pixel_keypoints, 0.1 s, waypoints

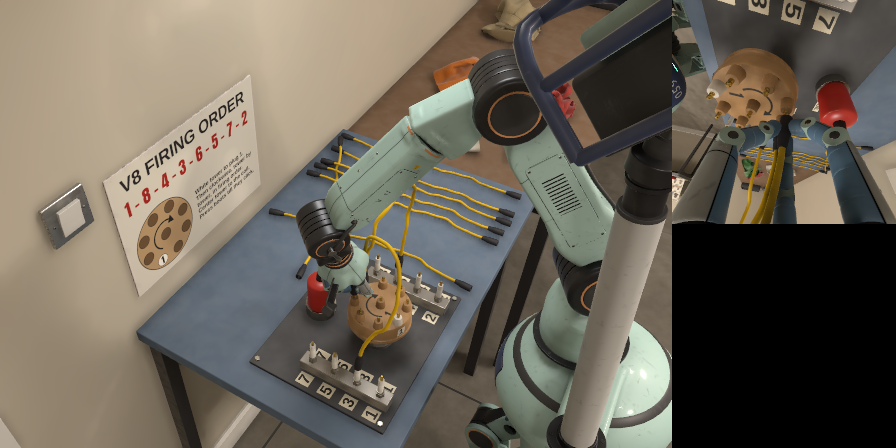R 36 118 1218, 23 44 87, -69 -56 46, 9, tips 0 -12 146, 12 7 146, -9 8 146. Base. Camera 1904, 1 -73 -69

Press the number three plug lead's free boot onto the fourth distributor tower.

R503559506524602504511585507t500524485i470482476m527481478 B500500500
